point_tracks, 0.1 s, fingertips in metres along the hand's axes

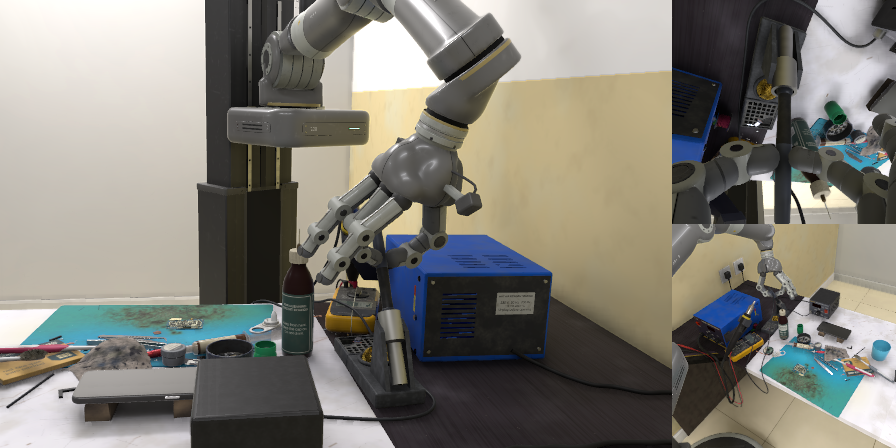R 59 51 813, -35 86 37, -84 -12 -53, 7, tips 0 -16 158, 30 94 176, 0 14 160, -30 94 176. Camera 360, 3 -98 -19
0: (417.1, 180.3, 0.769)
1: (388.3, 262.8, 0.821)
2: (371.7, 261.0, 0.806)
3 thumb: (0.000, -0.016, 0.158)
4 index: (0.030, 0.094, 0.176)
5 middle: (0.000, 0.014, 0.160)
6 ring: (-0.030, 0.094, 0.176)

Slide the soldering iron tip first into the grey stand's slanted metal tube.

0: (418.0, 183.5, 0.768)
1: (387.0, 265.7, 0.817)
2: (374.7, 264.4, 0.807)
3 thumb: (0.000, -0.004, 0.151)
4 index: (0.030, 0.093, 0.176)
5 middle: (0.000, -0.005, 0.149)
6 ring: (-0.030, 0.093, 0.176)
